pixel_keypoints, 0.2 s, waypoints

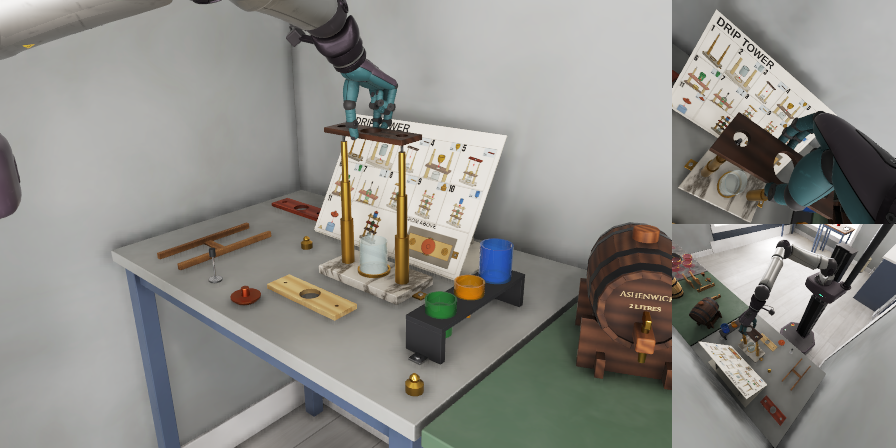R 58 -175 1079, 4 93 35, 70 -28 65, 52, tips 15 13 124, 24 80 126, 6 80 125, -10 43 56, -22 42 51. Base. Camera 526, -4 -93 -36

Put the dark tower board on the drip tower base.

R529292514521394518541385509t503537491i498480497m499482495r500500501l501499501
